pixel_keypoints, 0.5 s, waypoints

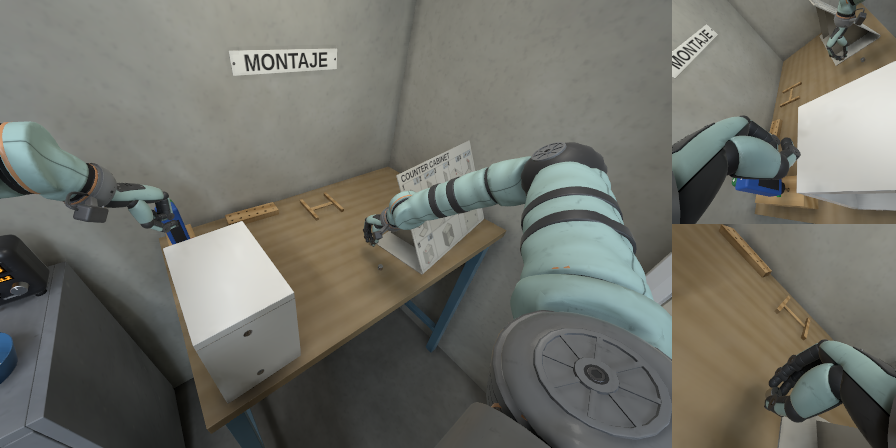R 106 49 785, -5 77 64, -44 -59 68, 8, tips 12 28 104, 20 47 105, 5 49 105. L -307 14 464, -2 78 62, -36 58 -73, 0, tips 29 -54 86, 18 -35 53, 4 -34 54. Base. Head -35 35. Camera 583, 3 -79 -61

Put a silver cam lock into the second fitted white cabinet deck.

R540474499535525503533520495t501505498i499497499m500498499 L295417497t500500499i500500501m501500499 B500500500 E500500
